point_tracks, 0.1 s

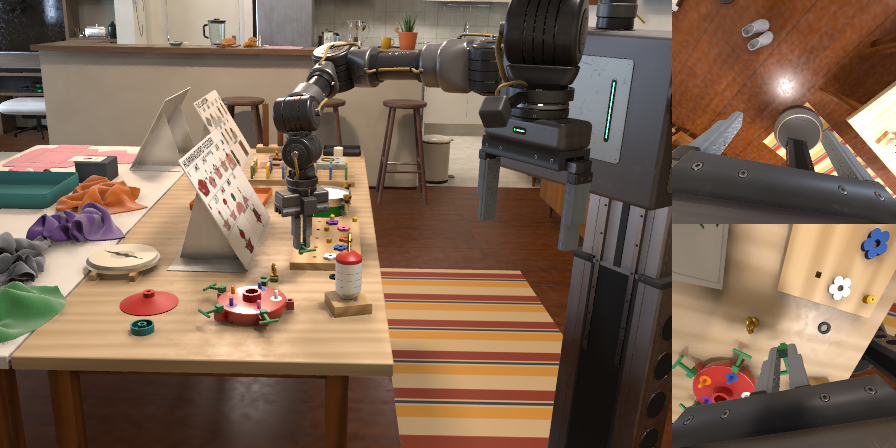R -77 41 1497, -2 95 32, 88 -13 45, 12. L 212 -1 753, -2 95 31, -52 -27 81, 110. Base. Camera 597, 2 -95 -31
0: (301.0, 189.7, 1.459)
1: (294.1, 242.6, 1.490)
2: (307.1, 240.5, 1.505)
10: (536.0, 115.0, 0.716)
11: (483.6, 207.6, 0.806)
12: (571.3, 238.9, 0.701)
base: (0.000, 0.000, 0.000)

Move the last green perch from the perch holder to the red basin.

0: (298.3, 194.4, 1.421)
1: (294.6, 248.7, 1.452)
2: (301.2, 246.5, 1.466)
10: (536.0, 115.3, 0.717)
11: (483.7, 207.7, 0.806)
12: (571.3, 239.2, 0.701)
